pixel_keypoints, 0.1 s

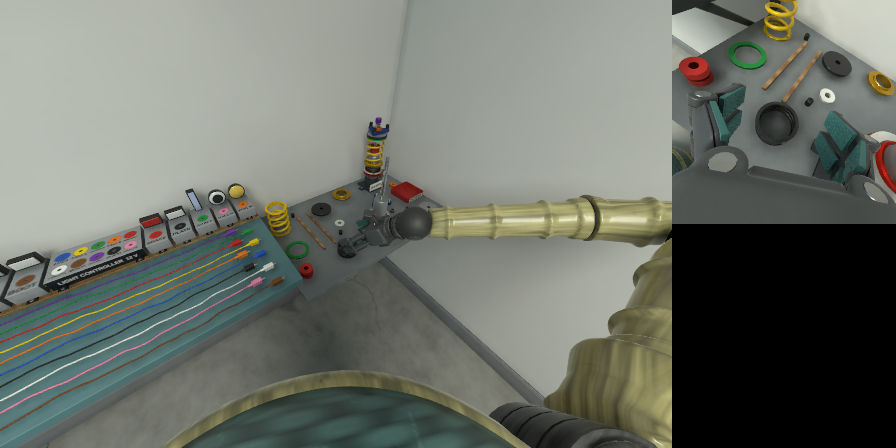R 58 40 754, -63 18 75, 56 -56 61, 97. Base. Camera 1342, 0 -74 -67

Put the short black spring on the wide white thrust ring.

R543509507 B500500500
